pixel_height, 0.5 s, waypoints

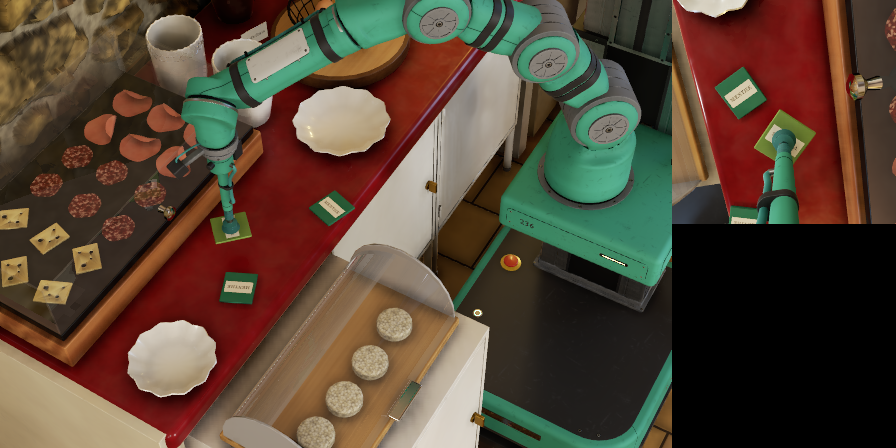R -269 1542 1273, -2 100 -1, -85 -2 53, 0. Camera 1605, -4 77 64, 100 5 0

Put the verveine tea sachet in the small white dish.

R188307069497500506500
